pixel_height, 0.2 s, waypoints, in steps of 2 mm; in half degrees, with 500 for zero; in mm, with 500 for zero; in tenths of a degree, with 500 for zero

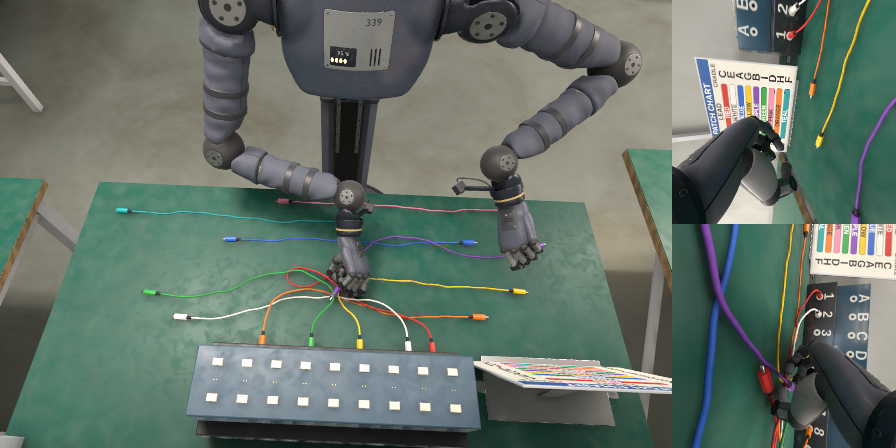R 22 956 357, -52 72 -46, 68 1 -73, 10, tips 18 30 107, 17 65 108, 7 44 74, -10 41 65, -22 40 58. L 433 852 397, 66 72 -21, 30 0 95, 9, tips 18 -30 106, 17 -65 108, 7 -43 74, -10 -41 66, -21 -39 60. Base. Camera 1760, 2 87 49, 100 -2 0

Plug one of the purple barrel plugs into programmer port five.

R337288402500500500499t500500500i499499500m500500500r500500501l501500501 L525255454t501500500i500501500m500500500l500500500 B500500500
